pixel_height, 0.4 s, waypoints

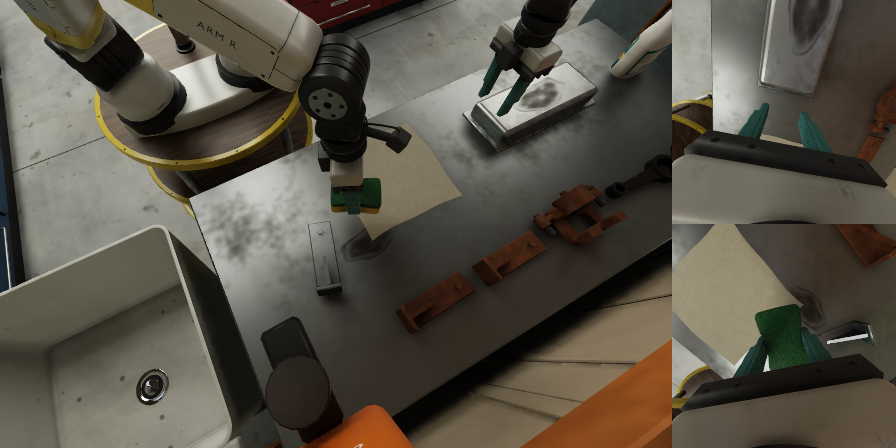R 22 522 289, 11 99 -2, -3 -2 -100, 55. L 331 510 510, 0 100 0, 46 0 -89, 52. Camera 629, -2 92 40, 100 3 0

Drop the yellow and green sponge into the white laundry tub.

R305214108500486504499 L466117100500500500500
